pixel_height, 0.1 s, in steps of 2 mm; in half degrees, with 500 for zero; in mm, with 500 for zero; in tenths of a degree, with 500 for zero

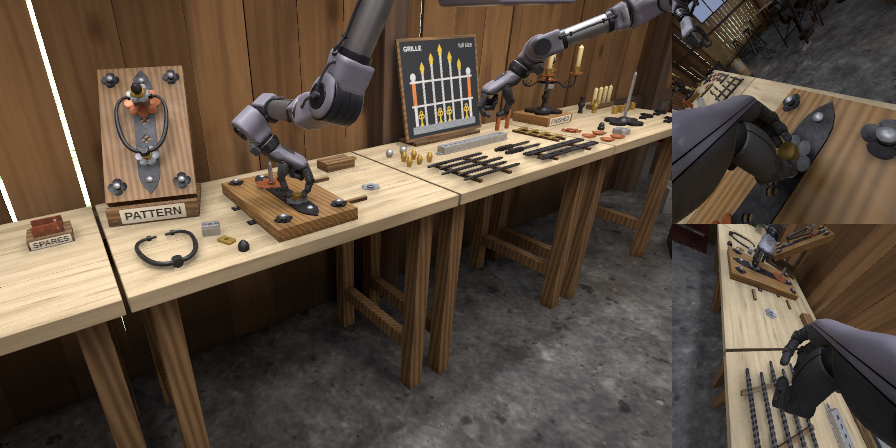R 478 290 1349, 0 100 0, -99 0 12, 7, tips 15 31 109, 22 61 110, 5 44 74, -11 40 66, -27 37 60. L -121 435 1123, 3 100 -1, -99 3 -13, 26, tips 13 -26 124, 22 -67 125, 5 -67 125, -12 -42 56, -28 -39 51. Base. Camera 1323, -1 43 90, 100 3 0

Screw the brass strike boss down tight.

R492117516500500500499t500501500i500500500m500500499r500500499l500501499 L296192444500448500499t501499500i500499500m500500499r500501500l500501500 B500500500
